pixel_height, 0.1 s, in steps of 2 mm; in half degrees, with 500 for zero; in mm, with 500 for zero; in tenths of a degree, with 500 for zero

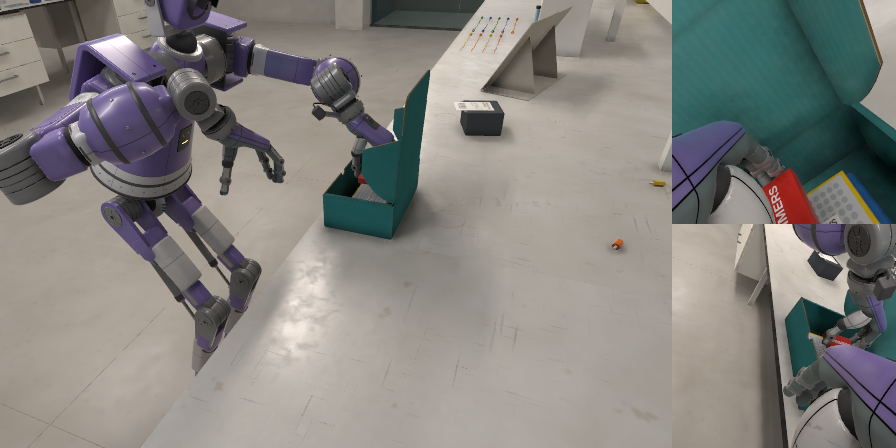R -185 441 830, -5 100 -5, 76 7 65, 96, tips 15 -9 124, 21 103 125, 3 103 126, -12 104 121. L 77 492 948, 1 100 0, -93 1 36, 71, tips 16 -9 125, 21 -96 127, 4 -93 126, -13 -93 122. Base. Camera 1479, -1 55 83, 100 2 0

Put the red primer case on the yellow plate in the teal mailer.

R248181519t500500501i500500501m500500500r500501500 L373185479500501500485t498479498i500503501m501510499r500503500 B500500500
